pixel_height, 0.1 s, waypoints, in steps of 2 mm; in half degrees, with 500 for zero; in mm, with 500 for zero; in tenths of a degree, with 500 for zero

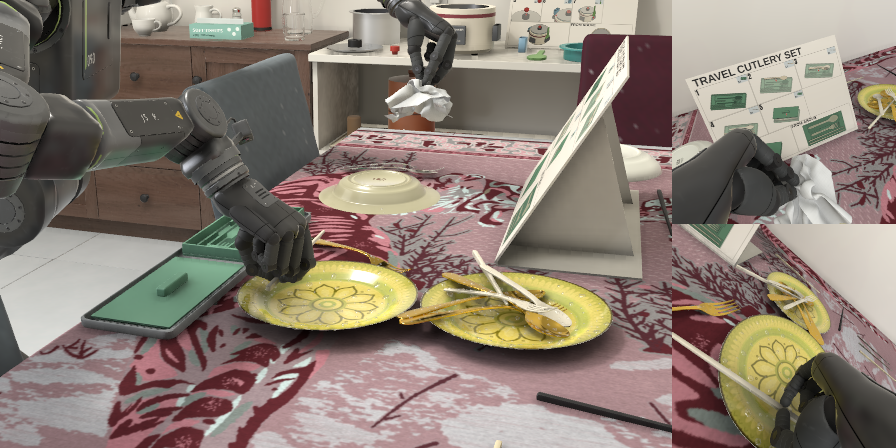R -75 424 1022, 0 100 0, 93 0 -37, 0, tips 17 36 106, 19 53 108, 6 45 63, -10 42 56, -22 41 51. L 144 243 1451, -14 91 -40, -94 0 33, 0, tips 15 -41 125, 24 -50 126, 3 -46 125, -10 -43 56, -22 -42 51. Base. Camera 1197, 0 32 95, 100 1 0

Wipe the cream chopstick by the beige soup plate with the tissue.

R277258404500500500501t501504498i501496497m500500500r500502499l501500500 L425078477t502480492i497509497m502507496r500500500l501500499 B500500500
